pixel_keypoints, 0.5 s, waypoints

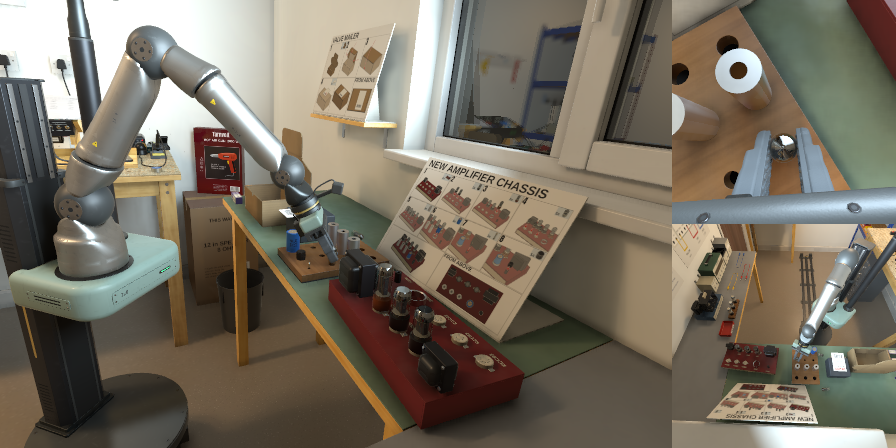R -9 74 898, 45 84 30, 1 33 -94, 19. Base. Camera 411, 6 -94 -33

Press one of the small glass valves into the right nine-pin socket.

R486423413510491408511496426 B500500500
